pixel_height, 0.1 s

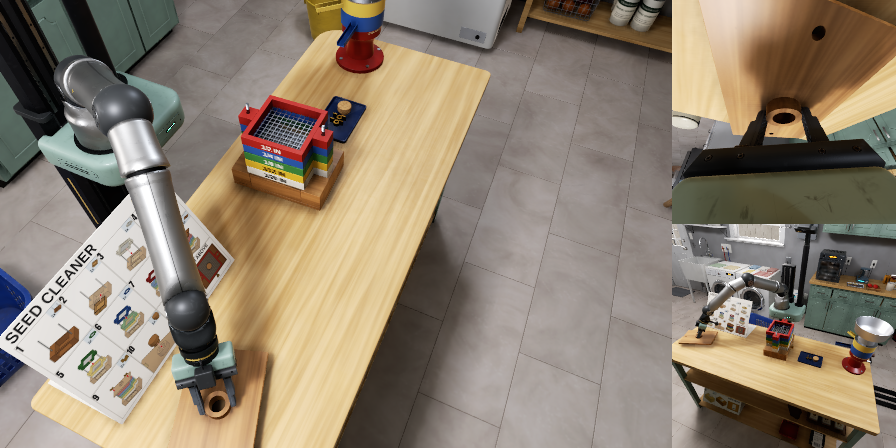R -217 1001 274, 14 86 -48, 96 0 27, 49. Base. Camera 1052, 1 82 57, 100 -1 0

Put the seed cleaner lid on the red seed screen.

R219378081500492500490
